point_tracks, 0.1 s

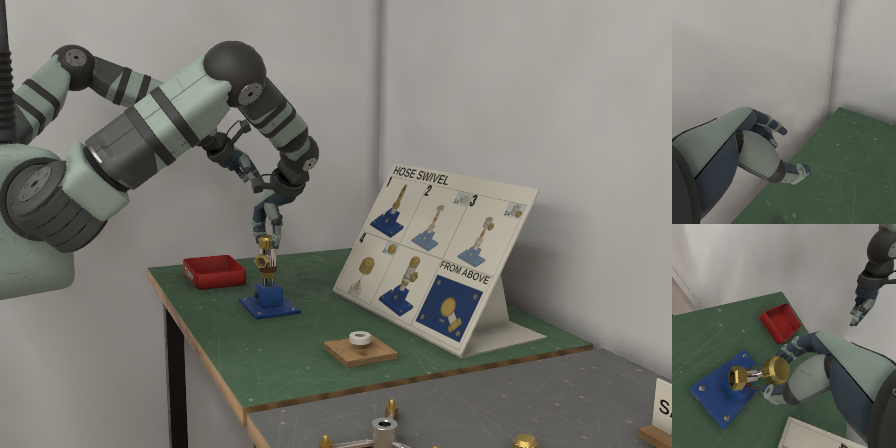R -130 31 1382, -1 98 19, -54 -17 83, 41, tips 12 13 104, 20 66 106, 6 66 106, -9 34 55. L -180 -96 1695, 62 77 17, 2 20 -98, 34, tips 13 -7 105, 13 -71 105, 5 -37 63, -9 -34 55. Base. Camera 442, 1 -98 -20
0: (267.1, 177.1, 1.359)
1: (275.0, 242.0, 1.357)
2: (260.5, 236.2, 1.407)
3: (0.012, 0.013, 0.104)
4: (0.020, 0.066, 0.106)
5: (0.006, 0.066, 0.106)
6: (-0.009, 0.034, 0.055)
10: (226.2, 142.2, 1.675)
11: (257.9, 183.9, 1.669)
12: (259.8, 180.6, 1.722)
13: (0.013, -0.007, 0.105)
14: (0.013, -0.071, 0.105)
15: (0.005, -0.037, 0.063)
16: (-0.009, -0.034, 0.055)
base: (0.000, 0.000, 0.000)

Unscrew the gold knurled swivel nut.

0: (267.5, 177.0, 1.359)
1: (268.3, 242.5, 1.353)
2: (268.4, 235.7, 1.412)
4: (0.020, 0.065, 0.105)
10: (226.4, 142.3, 1.675)
11: (258.0, 184.0, 1.669)
12: (260.0, 180.8, 1.722)
14: (0.013, -0.072, 0.105)
15: (0.006, -0.037, 0.062)
16: (-0.009, -0.033, 0.056)
